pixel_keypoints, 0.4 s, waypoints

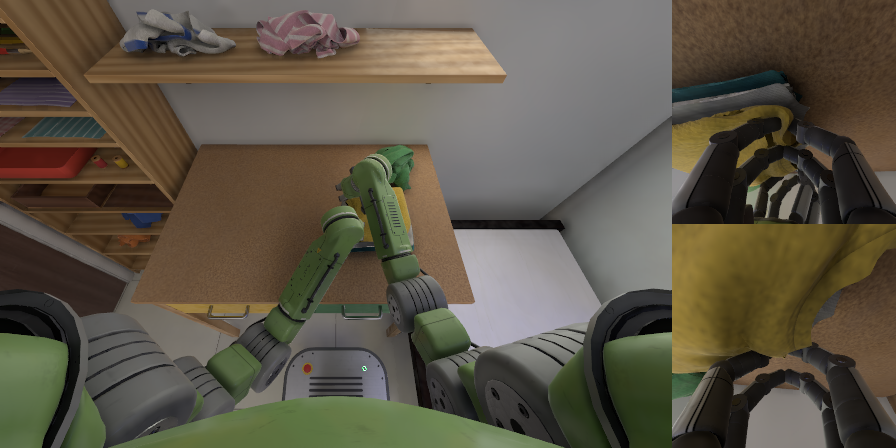R 44 -110 836, -18 5 98, -94 29 -18, 2, tips 18 -10 145, 18 7 144, -18 6 143, -18 -4 143. L 39 16 760, 10 3 99, -98 -16 11, 1, tips 18 7 145, 18 -9 143, -18 -5 143, -18 5 143. Base. Head 0 57. Camera 1512, 0 -54 -84

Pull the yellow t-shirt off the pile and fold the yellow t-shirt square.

R526428457515440461513441463t500521488i500473483m500473483r500526483 L511497454513497460516499461t501482490i500524487m500524485r500476485 B500500500
